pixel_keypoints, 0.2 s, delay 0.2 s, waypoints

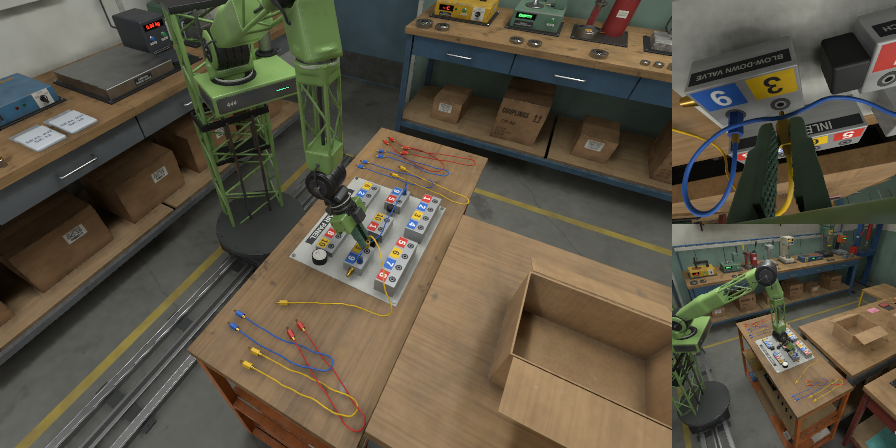R 91 62 1057, 49 76 43, 48 -64 60, 13. Base. Camera 883, 0 -68 -73

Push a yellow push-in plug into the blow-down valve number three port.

R512481491530532495533525488 B500500500
